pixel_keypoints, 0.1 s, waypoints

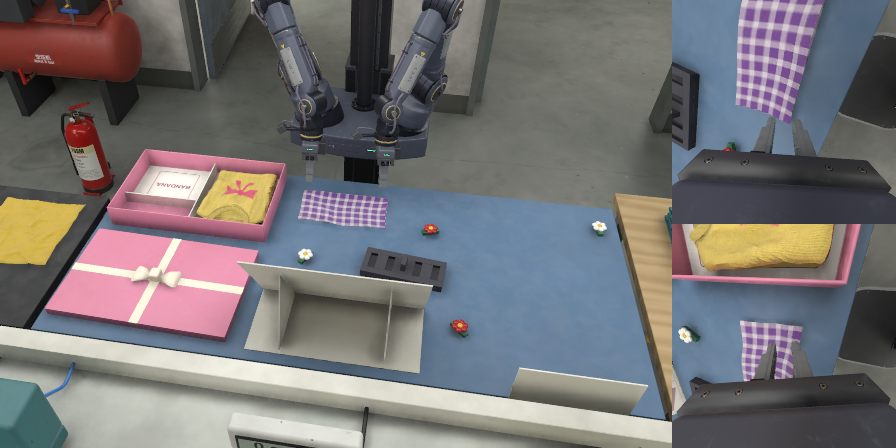R -79 -143 1812, -5 89 46, 1 -46 89, 21. L 139 -126 1794, -4 88 46, 0 -46 89, 24. Base. Camera 1213, 0 -73 -69

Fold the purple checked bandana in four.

R474377485474438490473426493 L544380492540428499544441496 B500500500
